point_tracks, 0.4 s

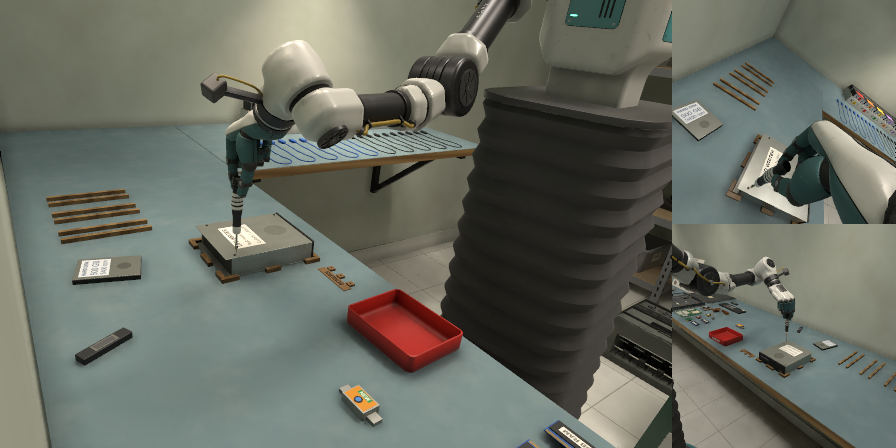R -155 -61 766, -19 89 41, -52 -45 73, 4, tips 15 34 124, 16 62 125, 6 44 66, -9 40 59, -20 38 54. Base. Camera 1226, 9 -91 -40
0: (246.7, 110.4, 0.716)
1: (240.9, 187.6, 0.757)
2: (235.4, 181.9, 0.774)
3: (0.015, 0.034, 0.124)
4: (0.016, 0.062, 0.125)
5: (0.006, 0.044, 0.066)
6: (-0.009, 0.040, 0.059)
7: (-0.020, 0.038, 0.054)
base: (0.000, 0.000, 0.000)

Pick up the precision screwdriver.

0: (246.7, 112.6, 0.717)
1: (240.3, 189.2, 0.759)
2: (235.7, 184.3, 0.774)
3: (0.016, 0.046, 0.121)
4: (0.017, 0.051, 0.123)
6: (-0.010, 0.040, 0.059)
